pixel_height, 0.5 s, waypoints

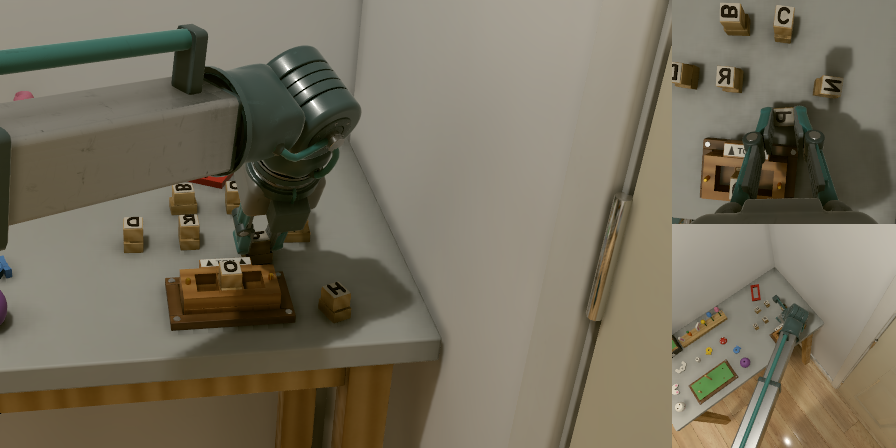R -34 571 904, -16 87 47, 95 0 33, 21. Camera 605, 4 52 85, 100 -7 0

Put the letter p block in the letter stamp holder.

R250198082489534502490
